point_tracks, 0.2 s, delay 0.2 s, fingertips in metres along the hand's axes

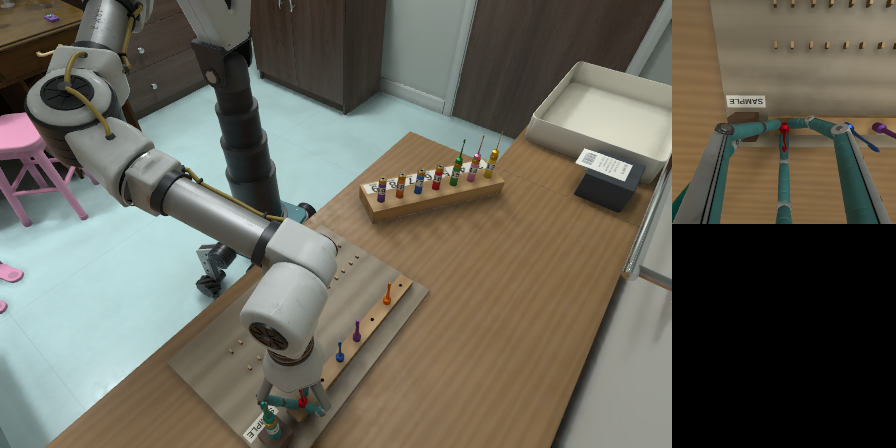R -56 292 666, 1 68 74, 93 -27 24, 14, tips 0 -12 199, 12 6 199, -12 7 199. Base. Camera 724, -1 -67 -74
0: (295.3, 370.5, 0.578)
1: (291.5, 403.8, 0.662)
2: (310.9, 396.1, 0.670)
3 thumb: (0.000, -0.012, 0.199)
4 index: (0.012, 0.006, 0.199)
5 middle: (-0.012, 0.007, 0.199)
base: (0.000, 0.000, 0.000)

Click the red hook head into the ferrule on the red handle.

0: (295.3, 371.0, 0.578)
1: (295.5, 402.7, 0.664)
2: (307.0, 398.1, 0.669)
3 thumb: (0.000, -0.001, 0.195)
4 index: (-0.002, -0.002, 0.194)
5 middle: (0.002, -0.001, 0.194)
